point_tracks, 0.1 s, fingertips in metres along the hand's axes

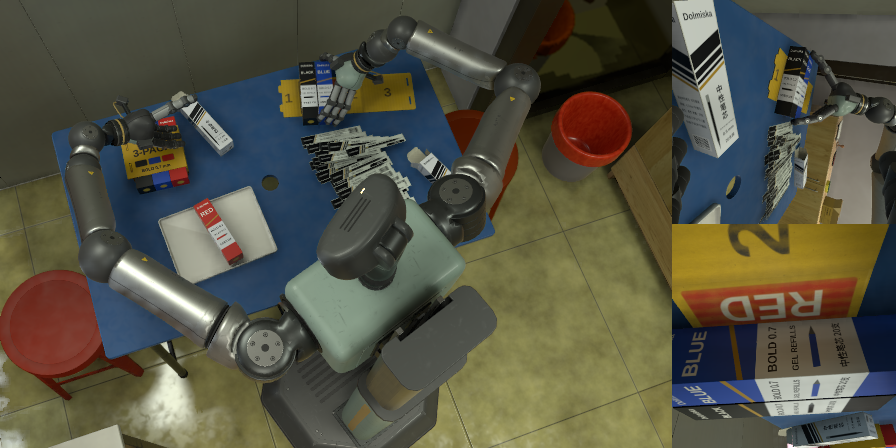R -29 -345 1919, -59 31 74, 9 94 -32, 126, tips 0 -93 134, 23 89 137, 0 89 138, -23 85 140. L -362 -248 1755, 78 -27 57, 40 -48 -78, 126, tips 0 76 145, 23 -74 147, 0 -74 147, -23 -74 147. Base. Camera 1734, 5 -33 -94
0: (352.3, 67.6, 1.830)
1: (321.5, 64.5, 1.943)
2: (326.2, 114.5, 1.896)
3 thumb: (0.000, -0.093, 0.134)
4 index: (0.023, 0.089, 0.137)
5 middle: (0.000, 0.089, 0.138)
6 ring: (-0.023, 0.085, 0.140)
10: (134.2, 127.7, 1.687)
11: (189.4, 99.0, 1.698)
12: (174.3, 135.5, 1.812)
13 thumb: (0.000, 0.076, 0.145)
14 index: (0.023, -0.074, 0.147)
15 middle: (0.000, -0.074, 0.147)
16 ring: (-0.023, -0.074, 0.147)
base: (0.000, 0.000, 0.000)

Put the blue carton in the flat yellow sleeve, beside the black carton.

0: (352.3, 67.5, 1.830)
1: (321.5, 64.4, 1.942)
2: (326.2, 114.5, 1.895)
3 thumb: (0.000, -0.098, 0.129)
4 index: (0.023, 0.096, 0.132)
5 middle: (0.000, 0.096, 0.133)
6 ring: (-0.023, 0.093, 0.134)
10: (134.3, 127.7, 1.687)
11: (189.5, 98.9, 1.698)
12: (174.4, 135.4, 1.812)
